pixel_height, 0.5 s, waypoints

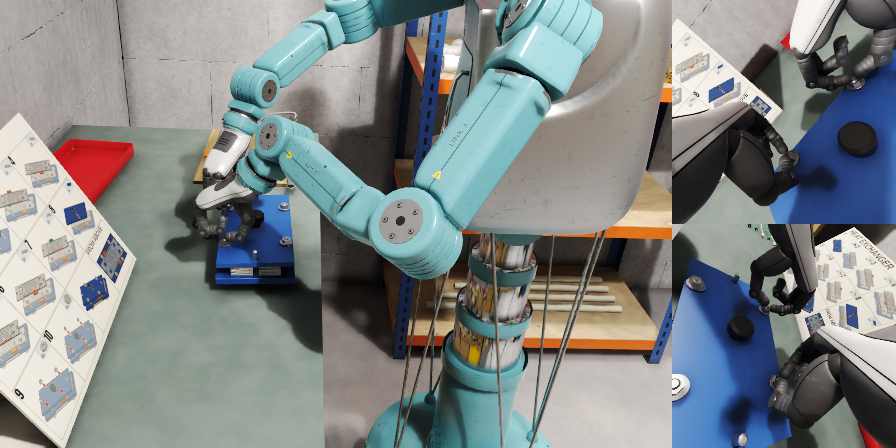R -172 575 1079, 0 100 0, -55 0 -83, 0, tips 18 37 106, 19 54 108, 7 44 69. L -159 575 952, 0 100 0, 100 0 -10, 0, tips 17 -37 106, 18 -56 109, 6 -44 68. Base. Camera 635, 2 49 87, 100 -5 0

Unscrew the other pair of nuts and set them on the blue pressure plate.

R226207059500443500500t501510494i503489493m500500499 L224243060500444500500t503488493i503513491m500500498 B500500500
